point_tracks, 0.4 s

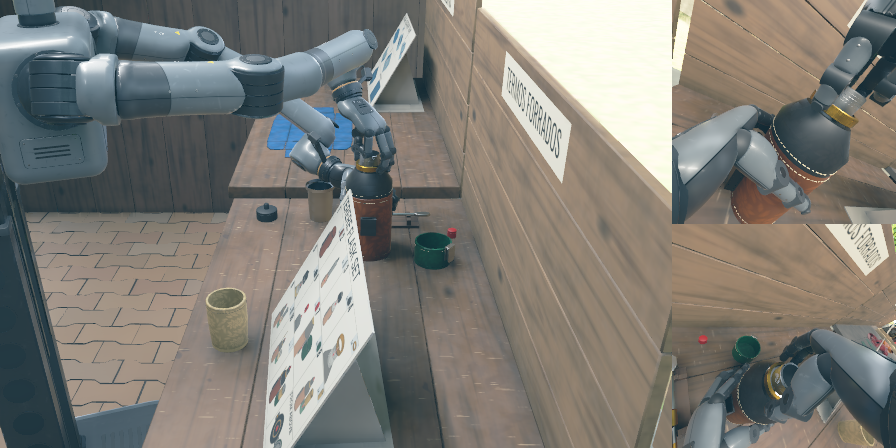R 74 -134 1426, -1 88 47, 63 37 -68, 64, tips 17 6 123, 27 87 124, 6 87 124, -13 41 66. L 73 -45 1480, 19 74 -65, -98 10 -18, 96, tips 17 13 122, 29 -104 124, 6 -100 126, -17 -97 122. Base. Camera 750, -1 -89 -46
0: (371.9, 105.3, 1.370)
1: (357.0, 153.8, 1.455)
2: (383.3, 165.9, 1.398)
3: (0.017, 0.006, 0.123)
4: (0.027, 0.087, 0.124)
5: (0.006, 0.087, 0.124)
6: (-0.013, 0.041, 0.066)
10: (356.8, 165.5, 1.557)
11: (342.6, 205.2, 1.469)
12: (393.7, 200.3, 1.490)
13: (0.017, 0.013, 0.122)
14: (0.029, -0.104, 0.124)
15: (0.006, -0.100, 0.126)
16: (-0.017, -0.097, 0.122)
base: (0.000, 0.000, 0.000)

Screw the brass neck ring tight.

0: (371.3, 104.3, 1.371)
1: (349.8, 158.6, 1.428)
2: (388.9, 159.8, 1.423)
6: (-0.013, 0.040, 0.067)
10: (356.7, 165.6, 1.557)
11: (345.1, 205.1, 1.470)
12: (390.7, 200.8, 1.488)
13: (0.019, -0.021, 0.127)
14: (0.030, -0.090, 0.128)
15: (0.005, -0.088, 0.126)
16: (-0.019, -0.093, 0.122)
